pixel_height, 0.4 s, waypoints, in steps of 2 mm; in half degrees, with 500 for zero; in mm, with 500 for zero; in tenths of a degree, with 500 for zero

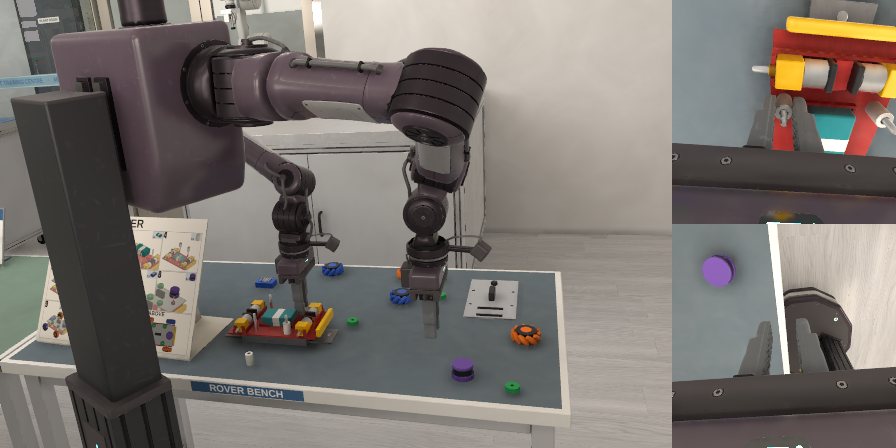R 116 531 984, 0 100 0, -28 0 -96, 22. L -134 628 1318, 0 100 0, -28 0 -96, 15. Base. Camera 1482, -3 32 95, 100 9 0

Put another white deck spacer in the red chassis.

R431326476 L300304426500500500515 B500500500
